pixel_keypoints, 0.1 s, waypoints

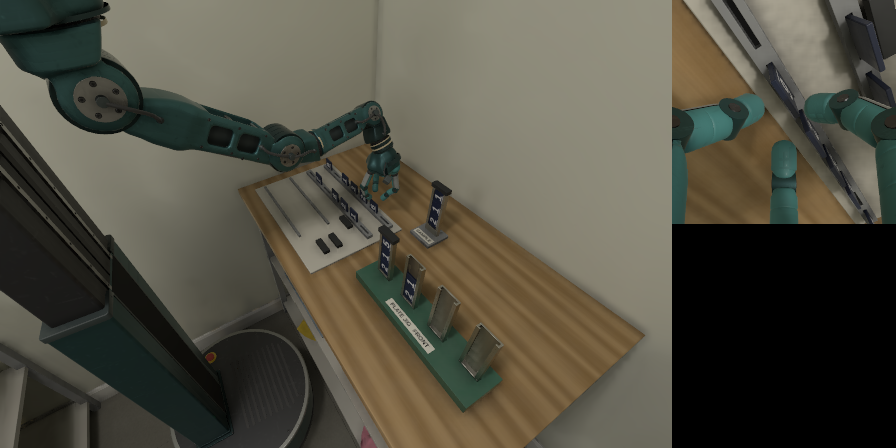R 124 -95 981, -8 70 71, -87 -40 30, 32, tips 0 -24 152, 21 12 152, -21 12 152. Base. Camera 1551, -5 -72 -69

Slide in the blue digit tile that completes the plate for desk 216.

R546404499548458498530447501i500500500m500500500 B500500500
